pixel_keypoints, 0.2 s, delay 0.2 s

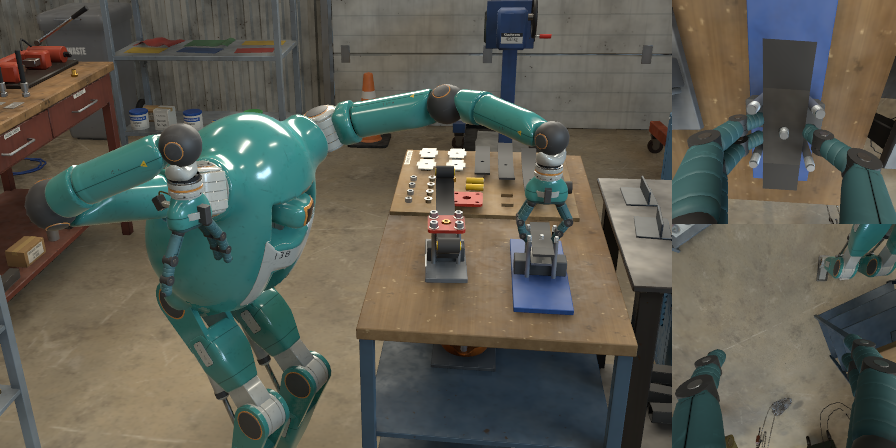R -250 82 1428, 4 91 41, 54 -37 76, 126, tips 0 -75 146, 12 74 147, -12 74 147. L 462 29 1800, 2 90 43, 99 5 -16, 39, tips 0 28 145, 12 -28 147, -12 -28 147. Base. Camera 886, -4 -91 -41

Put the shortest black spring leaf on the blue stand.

R352475500i500500500 L708450503713524504693522502t500478492i500518495m500518495 B500500500
